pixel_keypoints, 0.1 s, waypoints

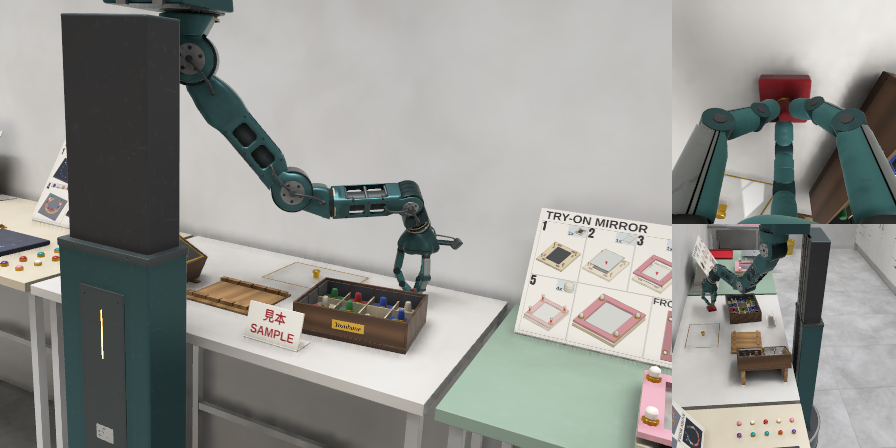R 192 156 1534, -6 97 23, -61 15 -78, 11, tips 0 -13 153, 13 7 153, -12 7 153. Base. Camera 538, 6 -97 -23

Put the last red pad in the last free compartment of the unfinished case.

R581523500579591497575594503t500505500i496498500m504498500 B501500500
